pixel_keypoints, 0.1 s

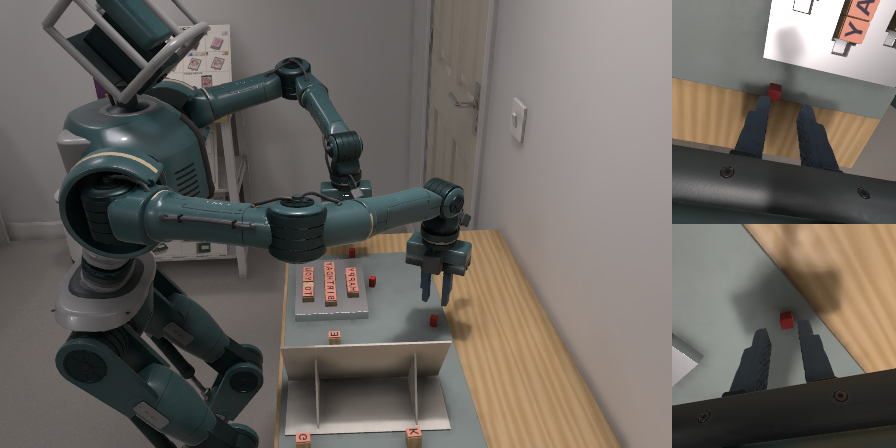R 190 138 1153, 2 88 48, 90 19 -39, 27. L 25 20 1373, 3 88 48, -100 4 -1, 27. Base. Camera 751, -3 -88 -48

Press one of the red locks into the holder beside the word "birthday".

R601525499586602500610610500 L513438507504510507524509507
